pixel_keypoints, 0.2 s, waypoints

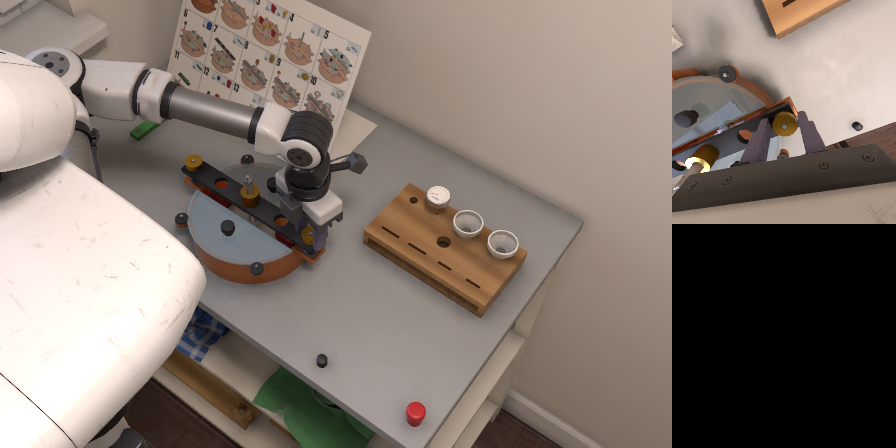R -42 16 1271, 0 60 80, 64 61 -46, 38. Base. Camera 1949, 1 -61 -80

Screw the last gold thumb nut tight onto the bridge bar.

R472443500458505494489521506
